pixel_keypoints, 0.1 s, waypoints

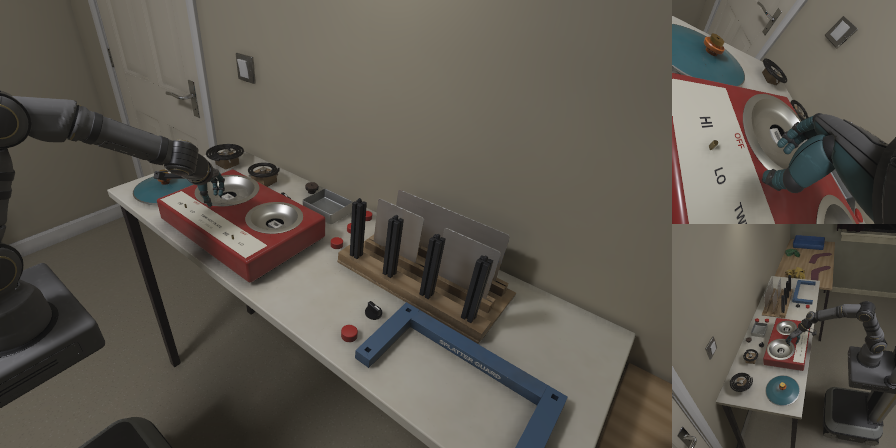R -326 -71 1096, 0 76 65, 20 -64 74, 35, tips 13 15 104, 17 62 105, 4 63 104. Base. Camera 1543, 2 -83 -56

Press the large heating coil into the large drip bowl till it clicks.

R364393477372457490380440482t500501500i500501501m500500501 B500501500
